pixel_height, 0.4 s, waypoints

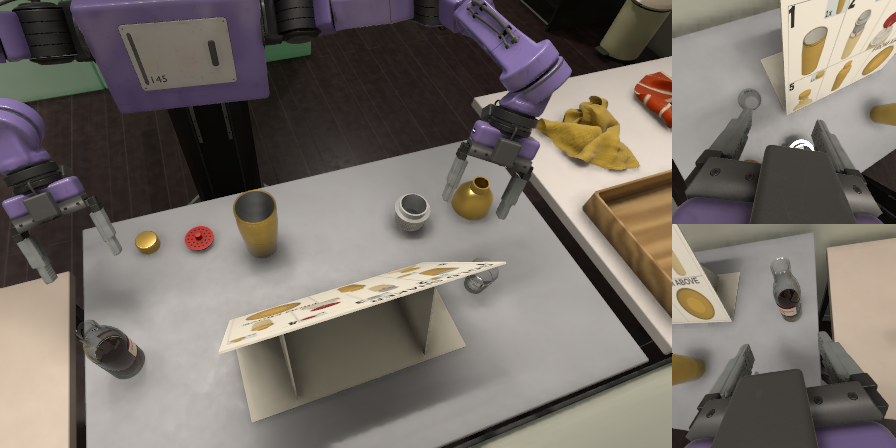R -372 589 320, 37 72 -58, -87 5 -48, 90. L 256 543 422, -23 85 -48, -96 -11 27, 84. Base. Camera 738, 4 83 56, 100 -4 0

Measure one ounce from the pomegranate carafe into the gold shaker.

R090309095464488484500 L495238103463529507500 B500500500
